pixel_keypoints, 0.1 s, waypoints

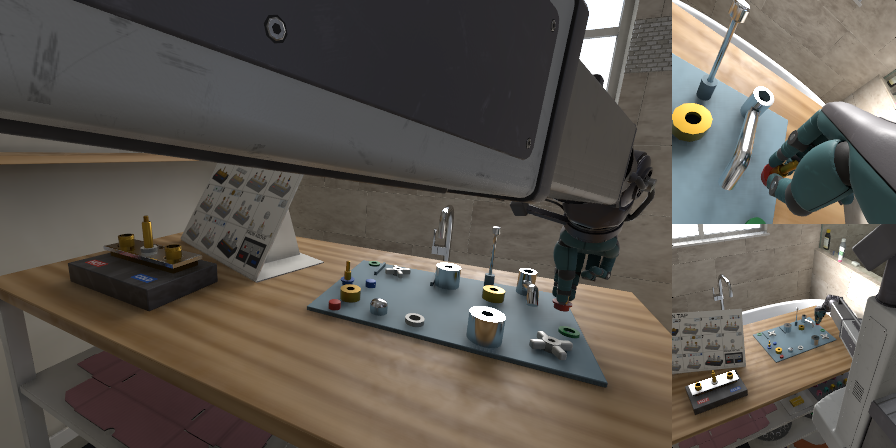R 375 115 537, -3 97 23, 61 -16 77, 5, tips 15 38 122, 24 57 122, 6 59 123, -8 30 72, -16 30 62. Base. Camera 273, 3 -97 -22

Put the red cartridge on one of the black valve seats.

R739477494724588498725582490t502512496i499495499m500494498r500499497l501500497 B500500500
